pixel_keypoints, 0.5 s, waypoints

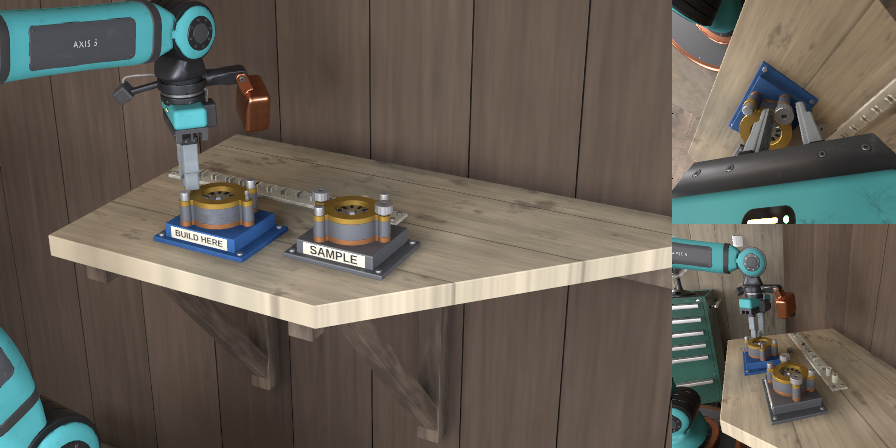R -218 -71 1662, 2 91 41, -30 -39 87, 34. Camera 712, -2 -91 -42

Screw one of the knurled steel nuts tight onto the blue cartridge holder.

R347314500371428513336427488
